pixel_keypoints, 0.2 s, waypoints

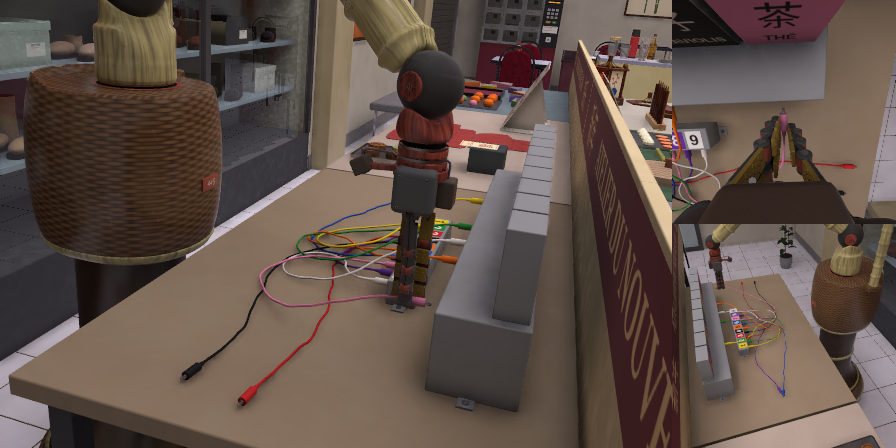R 97 90 876, -7 94 34, -32 30 -90, 10. Base. Camera 486, 7 -94 -34

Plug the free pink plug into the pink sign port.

R579473501571593496568601506
